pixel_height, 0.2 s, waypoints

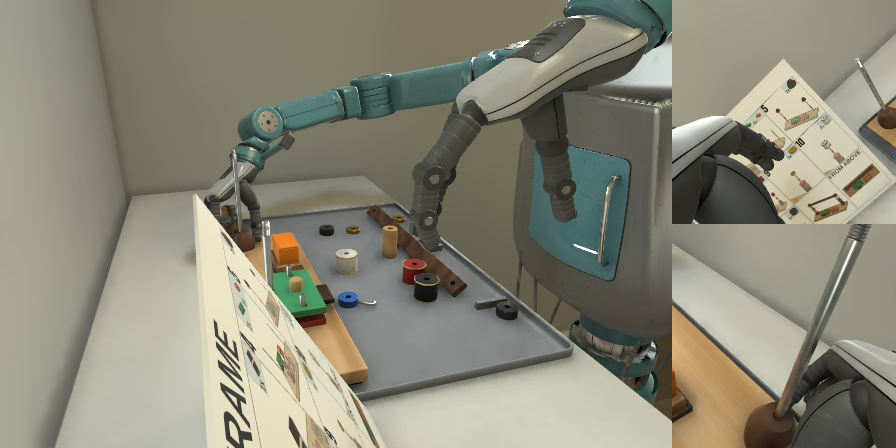R -173 340 789, 25 91 -33, -80 0 -60, 28, tips 15 16 125, 14 73 125, 6 45 63. L 118 127 336, 0 100 0, 96 0 28, 96, tips 15 12 123, 21 -106 124, 4 -106 125. Base. Camera 384, 0 37 93, 100 1 0

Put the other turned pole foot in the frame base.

R239238043500500500485t500508499i502494499m500500500 L496215257 B500500500
